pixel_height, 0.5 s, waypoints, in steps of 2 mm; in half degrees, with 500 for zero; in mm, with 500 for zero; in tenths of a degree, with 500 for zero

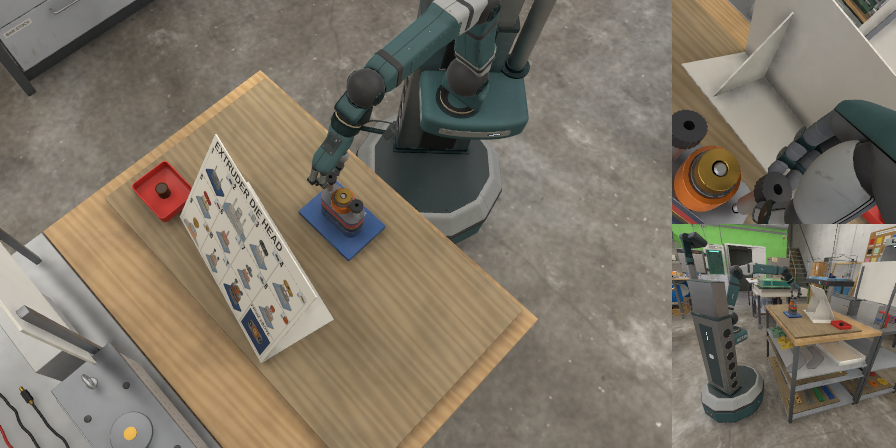R 2 1150 605, 0 100 0, -71 0 -70, 22, tips 15 27 125, 21 64 126, 4 63 125. Base. Camera 2137, 1 92 39, 100 -1 0

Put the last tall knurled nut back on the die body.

R329178490500500500485t502516496i500489497m500495498 B500500500
